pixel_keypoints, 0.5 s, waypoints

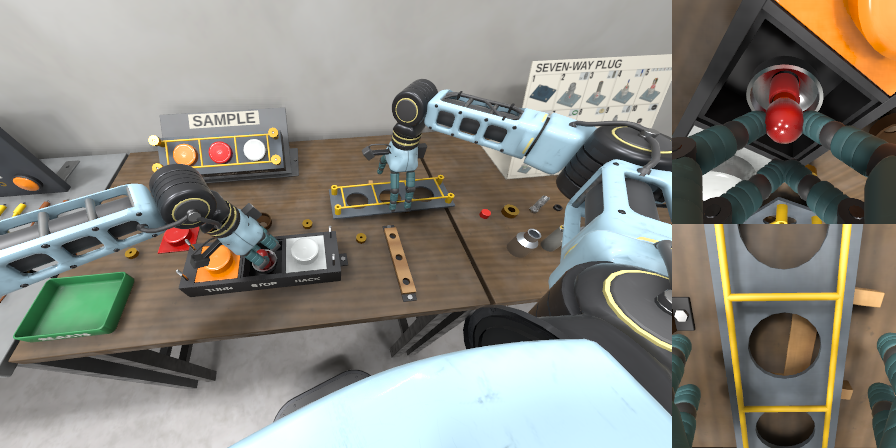R 149 -98 652, 0 59 80, -13 -80 59, 112, tips 19 -66 131, 19 66 131, -19 66 131, -19 -66 131. L -147 51 532, 26 40 88, -68 -57 46, 16, tips 19 16 130, 19 -16 129, -19 -4 131, -19 5 131. Base. Camera 528, 0 -59 -80

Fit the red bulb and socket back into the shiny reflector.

R566385500i500501500m500500500r500500500 L396504512429532504434541517t501465479i501548451m500546446r500454447 B500500500
